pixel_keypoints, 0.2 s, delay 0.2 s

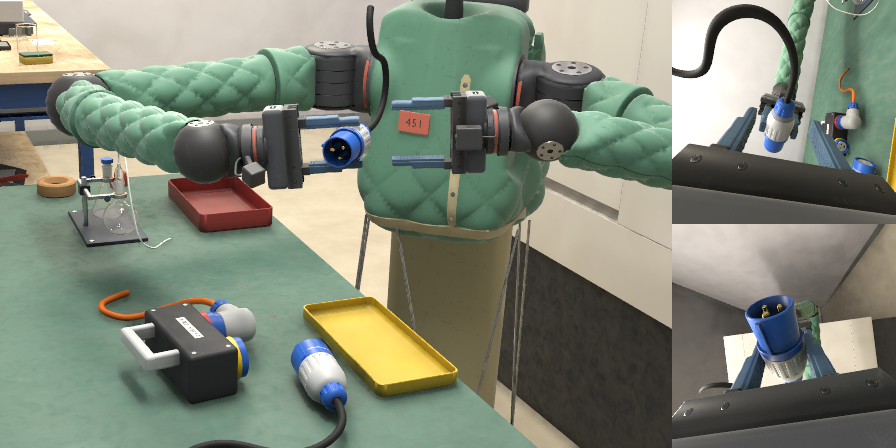R 23 -113 1394, 100 -6 -5, 7 96 28, 48. L 92 -129 1435, -100 2 4, 3 95 31, 70. Camera 651, 4 -95 -32

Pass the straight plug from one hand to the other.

R431386501514344500518406498 L646364500562409500562317500
